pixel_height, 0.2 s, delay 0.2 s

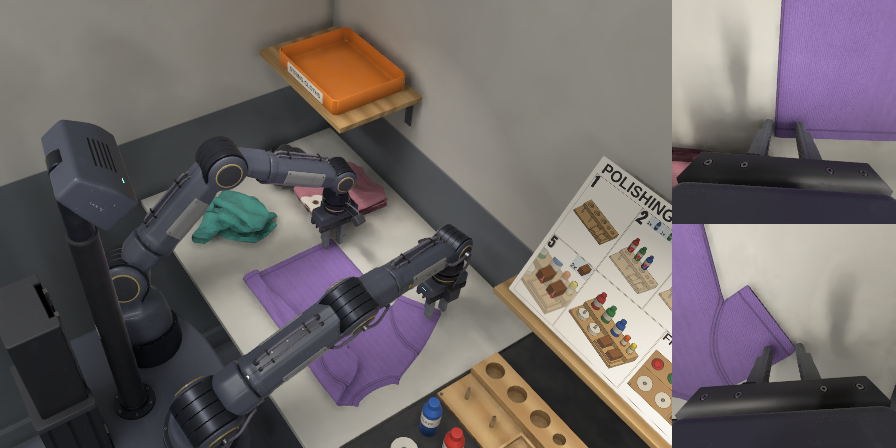R 277 1385 1072, -4 100 -3, 83 5 55, 33. L 30 1385 1289, -4 100 -3, -84 -6 -55, 33. Base. Camera 1404, 2 72 70, 100 -3 0

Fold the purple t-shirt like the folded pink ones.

R434310013 L331242012500500500500 B500500500
